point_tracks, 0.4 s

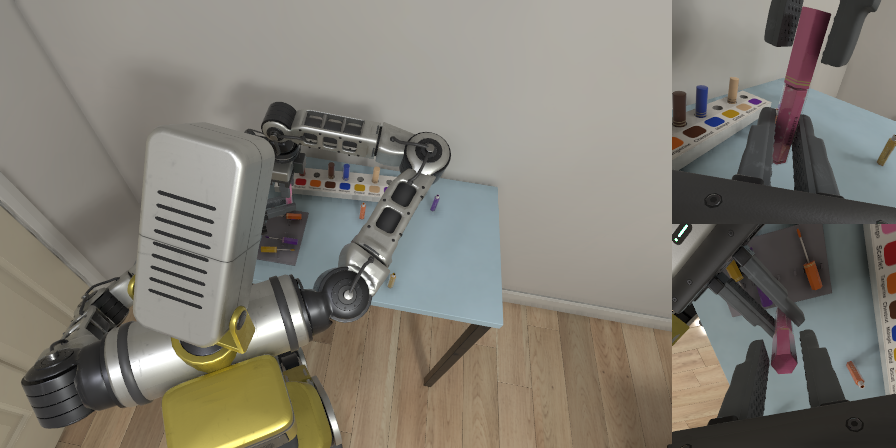R -115 -88 991, -3 53 85, 19 -83 53, 26. L -116 -52 1046, 94 -26 21, 33 80 -50, 15. Base. Camera 999, 3 -55 -84
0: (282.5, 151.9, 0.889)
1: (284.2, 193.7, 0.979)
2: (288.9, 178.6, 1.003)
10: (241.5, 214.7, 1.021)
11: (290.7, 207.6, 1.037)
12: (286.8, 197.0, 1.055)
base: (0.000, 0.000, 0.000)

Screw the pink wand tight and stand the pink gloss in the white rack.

0: (282.4, 151.5, 0.889)
1: (292.4, 191.9, 0.981)
2: (280.7, 180.2, 1.000)
10: (241.5, 214.7, 1.021)
11: (289.8, 205.3, 1.041)
12: (287.6, 199.2, 1.051)
